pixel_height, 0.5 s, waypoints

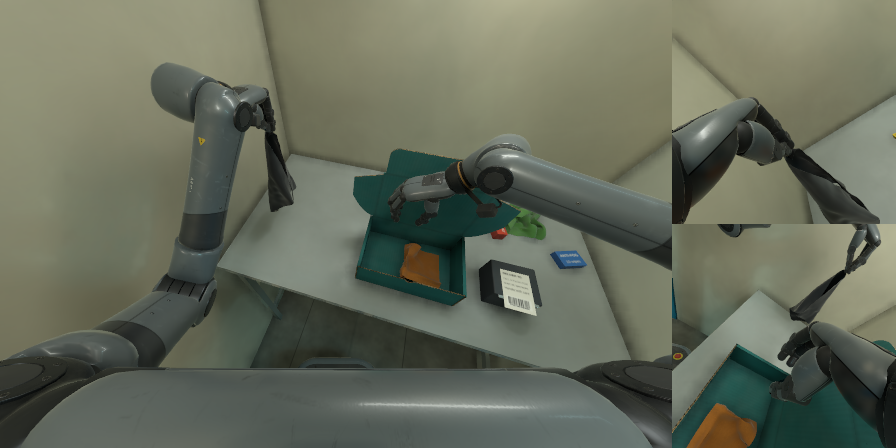R 178 438 333, -1 100 -1, -93 -1 36, 36, tips 17 21 123, 26 73 124, 6 73 125, -15 73 121. L -166 308 515, 10 94 34, -24 35 -90, 0, tips 15 -45 123, 24 -49 125, 6 -49 125, -13 -48 121. Base. Head 0 54. Camera 684, 0 81 58, 100 0 0

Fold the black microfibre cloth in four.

R390215238496539507501t500500500i500499500m500500500r500500500 L268126378500480500500t507468482i498519490m500511493r500499500 B500500500
